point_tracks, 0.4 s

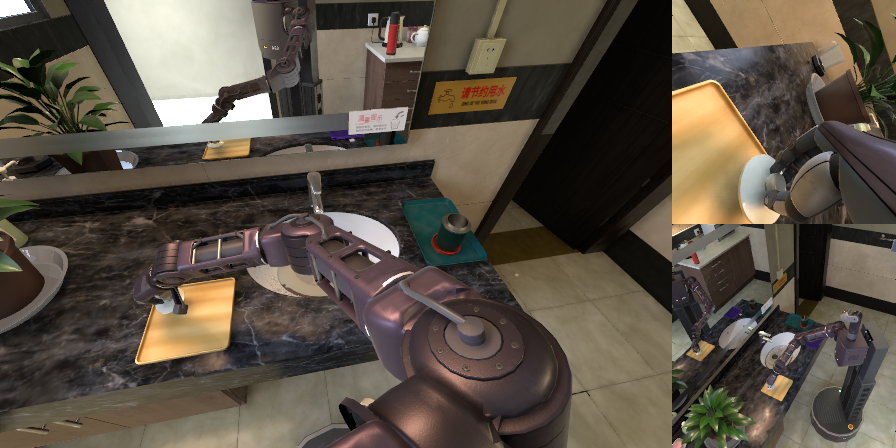R -405 174 628, -9 44 90, -98 14 -16, 13, tips 12 24 104, 20 50 106, 5 50 104, -9 36 47, -18 35 43. Base. Head -44 46. Camera 638, 0 -69 -72
0: (134.6, 284.8, 0.521)
1: (172.1, 295.0, 0.631)
2: (157.0, 297.6, 0.625)
3: (0.012, 0.024, 0.104)
4: (0.020, 0.050, 0.106)
5: (0.005, 0.050, 0.104)
6: (-0.009, 0.036, 0.047)
7: (-0.018, 0.035, 0.043)
base: (0.000, 0.000, 0.000)
head: (-0.776, 0.808)

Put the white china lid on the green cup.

0: (126.0, 271.9, 0.491)
1: (163.8, 285.6, 0.600)
2: (154.3, 287.1, 0.597)
3: (0.014, 0.039, 0.099)
4: (0.019, 0.042, 0.103)
5: (0.005, 0.044, 0.102)
head: (-0.774, 0.808)
